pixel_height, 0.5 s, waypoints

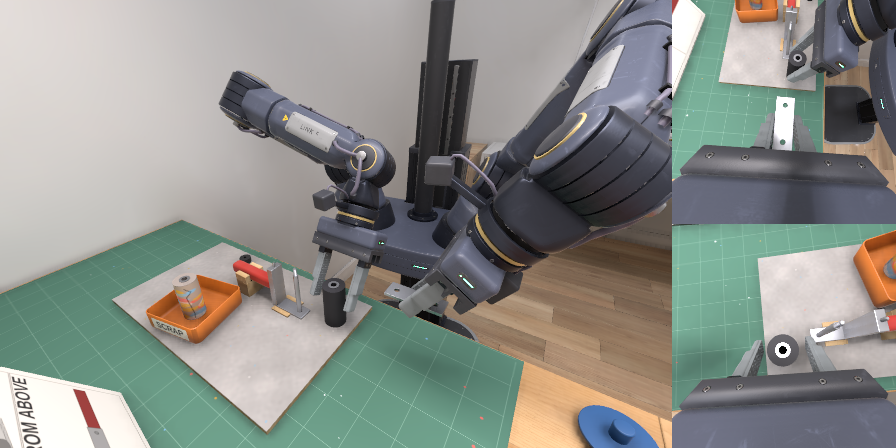R -19 333 394, -31 85 -42, -80 0 61, 60. L 90 258 296, -47 82 33, 57 0 82, 25. Base. Camera 396, -2 45 89, 100 4 0

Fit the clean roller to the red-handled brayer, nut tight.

R332294063500500500468 L416297138500500500475 B500500500
